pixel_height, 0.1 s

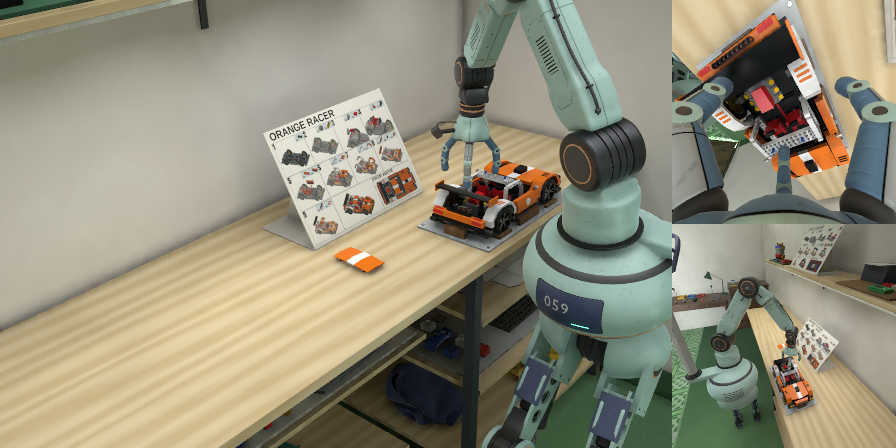R 286 799 1818, -2 100 -2, 22 2 98, 123, tips 0 -69 147, 60 34 147, -60 35 147. Base. Camera 928, -2 45 89, 100 5 0

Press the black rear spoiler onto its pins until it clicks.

R468172130500500500501t500500500i500500500m500500500
